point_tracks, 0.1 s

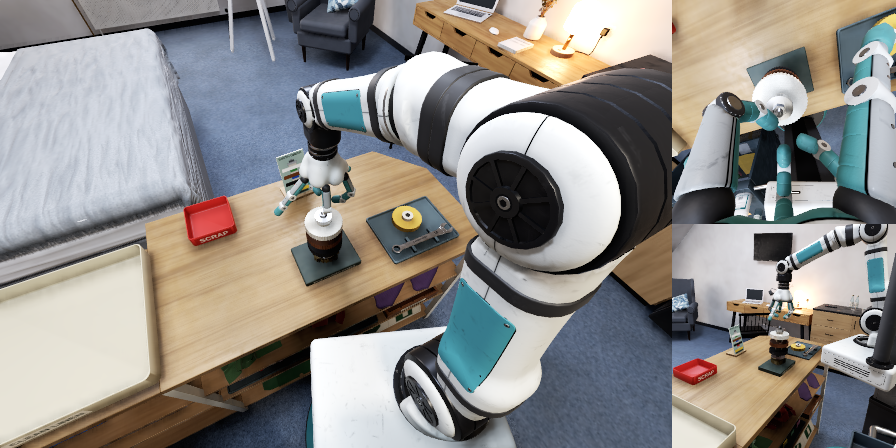R -26 -59 702, 0 59 81, 67 60 -44, 31, tips 0 -24 132, 109 -35 133, 14 19 133, -14 19 133, -112 -37 130. Base. Head -5 54. Camera 821, 0 -59 -81
0: (322.6, 161.6, 0.605)
1: (317.6, 193.2, 0.713)
2: (331.3, 204.8, 0.691)
3: (0.000, -0.024, 0.132)
4: (0.109, -0.035, 0.133)
5: (0.014, 0.019, 0.133)
6: (-0.014, 0.019, 0.133)
7: (-0.112, -0.037, 0.130)
base: (0.000, 0.000, 0.000)
head: (-0.093, 0.940)

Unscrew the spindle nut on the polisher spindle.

0: (321.2, 161.9, 0.605)
1: (316.5, 193.4, 0.713)
2: (330.1, 205.0, 0.691)
4: (0.113, -0.036, 0.129)
5: (0.013, 0.019, 0.133)
6: (-0.014, 0.018, 0.133)
7: (-0.113, -0.037, 0.130)
head: (-0.091, 0.940)
